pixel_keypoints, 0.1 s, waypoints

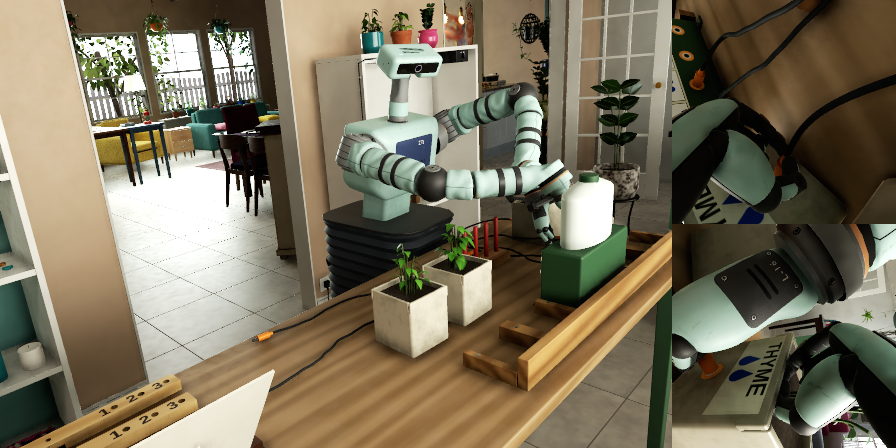R 641 -19 1432, 58 77 28, 21 -47 86, 0, tips 14 35 89, 17 42 90, 6 38 53. L 605 46 1472, 62 69 36, 26 -62 74, 0, tips 16 -31 90, 16 -46 91, 6 -37 53. Base. Camera 564, -9 -95 -29

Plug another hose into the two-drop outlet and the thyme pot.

R712442502733496501732491501t502507496i501492496m500500500 L697477497717518500718527496t500491496i501509495m500500500 B500500500
